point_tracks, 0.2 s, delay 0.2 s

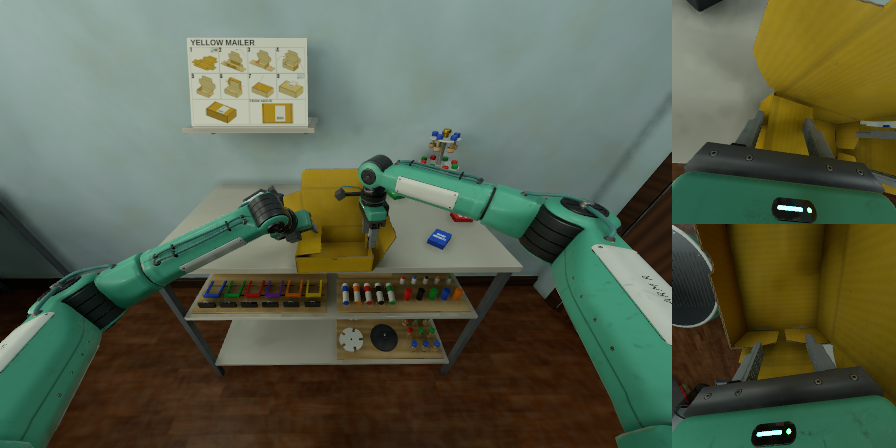R 100 38 685, 0 82 58, -16 -57 81, 62. L -96 27 698, 26 24 93, 93 -31 -18, 58. Base. Head 0 35. Camera 1300, 0 -82 -57
0: (371.6, 201.1, 0.616)
1: (371.7, 244.0, 0.652)
2: (364.3, 227.5, 0.718)
10: (286.1, 222.1, 0.586)
11: (315.5, 227.8, 0.691)
12: (292.8, 235.4, 0.705)
base: (0.000, 0.000, 0.000)
head: (-0.001, 0.610)

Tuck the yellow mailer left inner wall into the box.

0: (371.1, 206.2, 0.626)
1: (371.4, 248.5, 0.660)
2: (363.9, 231.7, 0.728)
10: (293.7, 230.3, 0.603)
11: (315.0, 237.7, 0.714)
12: (295.5, 241.1, 0.720)
head: (-0.004, 0.611)
